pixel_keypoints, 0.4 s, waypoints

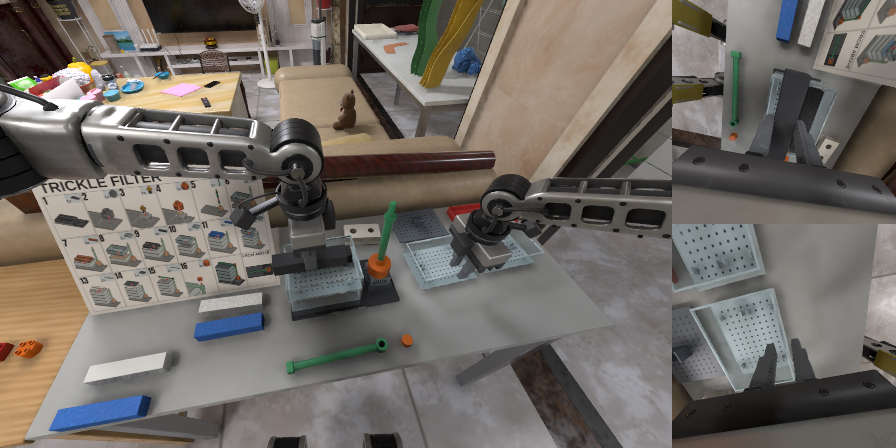R 277 98 558, 0 68 74, 23 72 -66, 22. L -47 56 449, 0 68 74, -19 -72 67, 28. Base. Camera 1314, 0 -67 -74

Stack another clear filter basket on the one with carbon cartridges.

R645512499 L483480531484542505487555548 B500500500
